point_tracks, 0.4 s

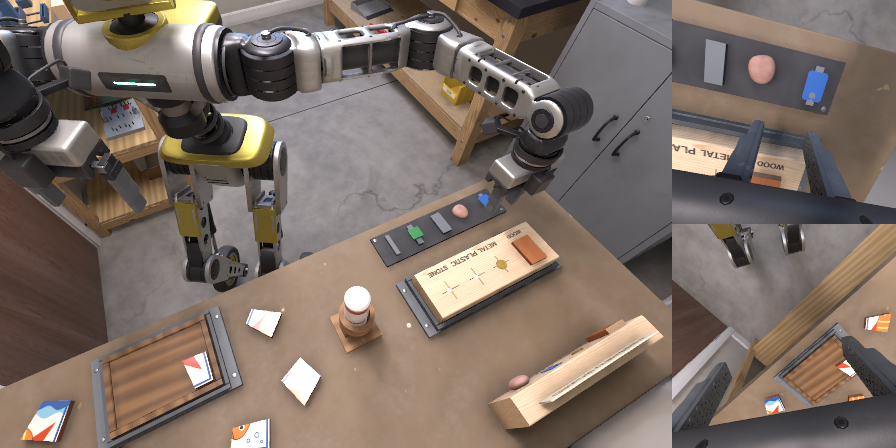R -332 -34 470, 1 55 84, 99 8 -7, 110. L 320 -42 658, 2 55 84, 90 -37 23, 40. Base. Camera 613, -1 -55 -84
0: (27.2, 130.8, 0.370)
1: (49.9, 194.8, 0.474)
2: (139.4, 201.4, 0.466)
10: (529.6, 156.9, 0.558)
11: (513.1, 195.6, 0.665)
12: (488.5, 206.8, 0.651)
base: (0.000, 0.000, 0.000)

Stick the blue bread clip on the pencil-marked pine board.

0: (27.2, 130.9, 0.370)
1: (49.9, 194.9, 0.475)
2: (139.3, 201.5, 0.466)
10: (516.8, 150.2, 0.610)
11: (503.2, 187.0, 0.717)
12: (480.5, 197.3, 0.703)
